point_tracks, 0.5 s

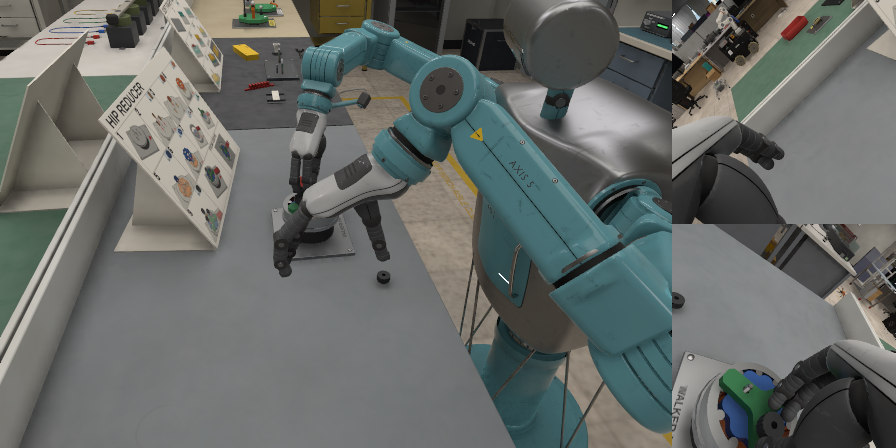R -53 -78 890, -4 81 59, -35 54 -76, 25, tips 15 27 124, 24 67 125, 7 66 124. L -2 39 542, -4 81 58, 98 -7 16, 96, tips 15 12 123, 21 -106 124, 4 -106 125. Base. Camera 1409, 3 -81 -58
0: (307.8, 125.6, 0.819)
1: (312.2, 177.7, 0.907)
2: (303.1, 188.6, 0.873)
3: (0.015, 0.027, 0.124)
4: (0.024, 0.067, 0.125)
5: (0.007, 0.066, 0.124)
10: (338.0, 166.3, 0.472)
11: (381.0, 251.6, 0.552)
12: (284.8, 259.4, 0.533)
13: (0.015, 0.012, 0.123)
14: (0.021, -0.106, 0.124)
15: (0.004, -0.106, 0.125)
base: (0.000, 0.000, 0.000)

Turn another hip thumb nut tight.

0: (307.9, 126.6, 0.820)
1: (300.2, 179.2, 0.904)
2: (315.6, 188.7, 0.878)
3: (0.014, 0.027, 0.124)
5: (0.006, 0.069, 0.126)
10: (337.8, 166.3, 0.472)
11: (380.8, 251.6, 0.552)
12: (284.7, 259.5, 0.533)
